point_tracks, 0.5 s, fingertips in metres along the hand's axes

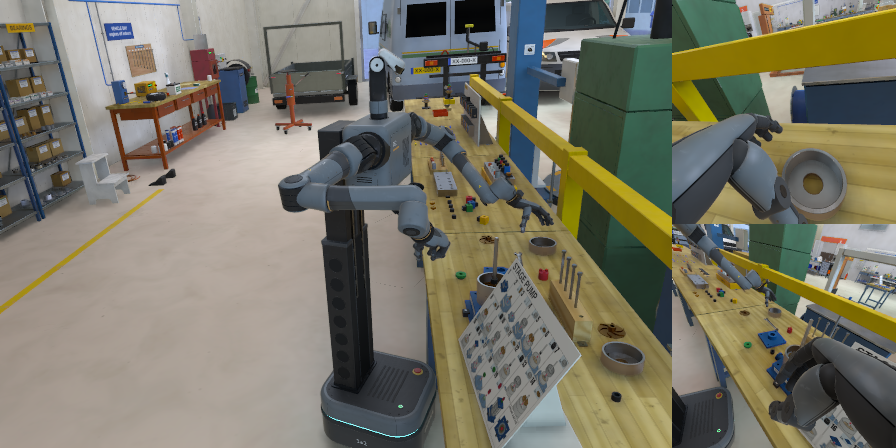R 262 91 1439, -11 70 70, 91 -21 35, 24, tips 17 26 124, 25 67 125, 6 67 125, -13 40 66. L 821 14 2028, 23 97 -2, -91 21 -35, 96, tips 17 23 116, 30 -117 117, 6 -118 118, -19 -117 115. Base. Camera 933, -7 -92 -38
0: (435.4, 225.5, 1.354)
1: (418.5, 256.1, 1.431)
2: (431.4, 252.5, 1.447)
3 thumb: (0.017, 0.026, 0.124)
4 index: (0.025, 0.067, 0.125)
5 middle: (0.006, 0.067, 0.125)
6 ring: (-0.013, 0.040, 0.066)
10: (528.2, 197.9, 2.030)
11: (524.3, 229.4, 2.007)
12: (546.1, 223.4, 2.048)
13 thumb: (0.017, 0.023, 0.116)
14 index: (0.030, -0.117, 0.117)
15 middle: (0.006, -0.118, 0.118)
16 ring: (-0.019, -0.117, 0.115)
base: (0.000, 0.000, 0.000)

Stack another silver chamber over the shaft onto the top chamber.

0: (435.3, 225.6, 1.354)
1: (418.4, 256.2, 1.431)
2: (431.3, 252.6, 1.446)
4 index: (0.025, 0.068, 0.125)
5 middle: (0.006, 0.068, 0.125)
6 ring: (-0.013, 0.040, 0.067)
10: (529.8, 200.1, 2.025)
11: (525.9, 231.8, 2.002)
12: (547.7, 225.6, 2.043)
16 ring: (-0.020, -0.117, 0.114)
